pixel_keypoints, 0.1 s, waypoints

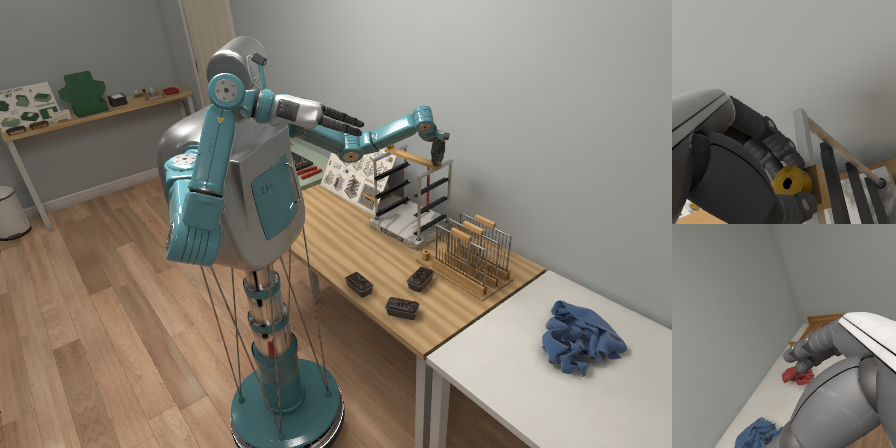R 2 -209 954, 67 6 74, 69 33 -65, 96, tips 15 -12 123, 21 106 124, 4 106 125. L 376 -237 1755, 8 85 52, -50 49 -71, 20, tips 17 -28 124, 24 -61 125, 6 -64 124. Base. Camera 1871, -8 -85 -52

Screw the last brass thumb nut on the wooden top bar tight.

R456324502481338501519354501 L600359502596405507601403497t500479494i498513495m500506498 B500500500
